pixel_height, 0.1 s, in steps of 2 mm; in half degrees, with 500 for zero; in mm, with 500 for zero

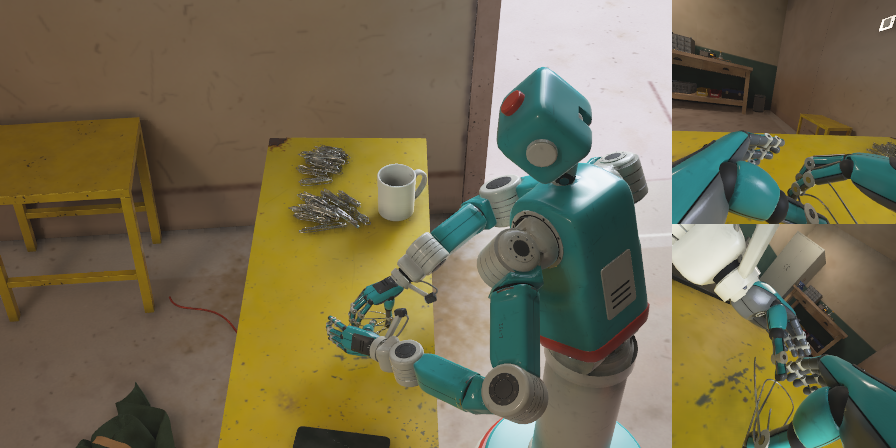R 33 1301 1235, -24 93 -28, -90 -32 -29, 56, tips 8 -2 81, 14 64 83, 2 63 82, -8 65 80, -17 60 71. L -3 1277 1219, -11 38 92, 99 15 6, 63, tips 10 8 81, 14 -70 82, 3 -70 83, -8 -71 80, -19 -68 68. Camera 1857, -2 65 76, 100 2 0

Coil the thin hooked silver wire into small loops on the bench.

R373328279500500500508t504491498i500495501m501508498r500504498l497499500 L351321291t500500500i500501500m500500500r500500500l501500499
